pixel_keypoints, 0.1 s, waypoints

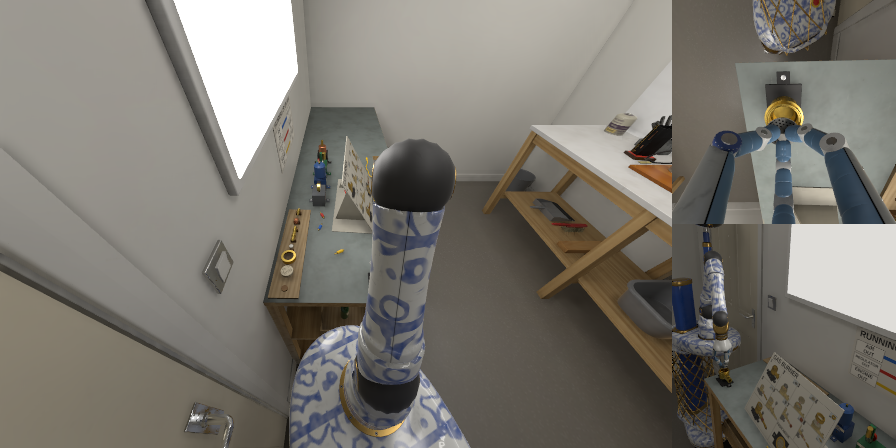R 157 142 768, 0 70 72, -85 -38 36, 7, tips 0 -14 145, 9 5 146, -9 5 146. Base. Camera 759, 0 -70 -71

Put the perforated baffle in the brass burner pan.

R550530508546564509542561504t500505497i488496494m510495494 B500500500
